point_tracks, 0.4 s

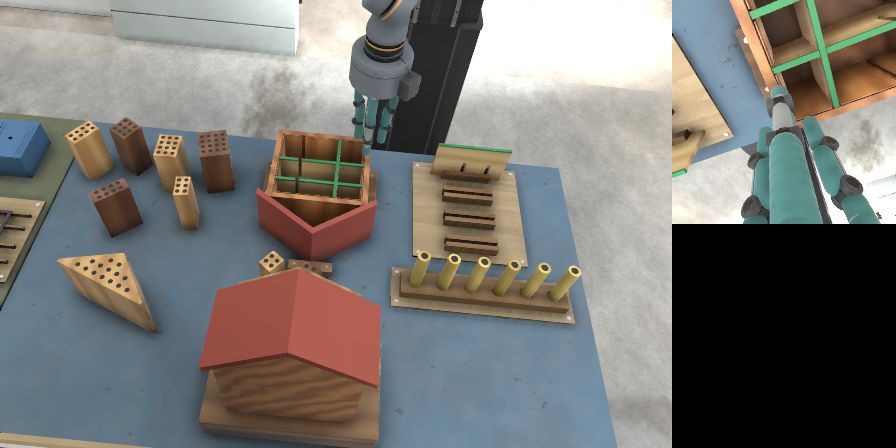R 62 -162 1024, -7 58 81, -95 21 -23, 36. Base. Camera 1666, 6 -58 -81
0: (376.0, 87.7, 0.927)
1: (381.6, 134.9, 1.030)
2: (354.1, 140.2, 1.017)
base: (0.000, 0.000, 0.000)

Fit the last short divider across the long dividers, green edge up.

0: (425.8, 87.9, 0.938)
1: (421.2, 128.9, 1.050)
2: (405.5, 144.7, 1.023)
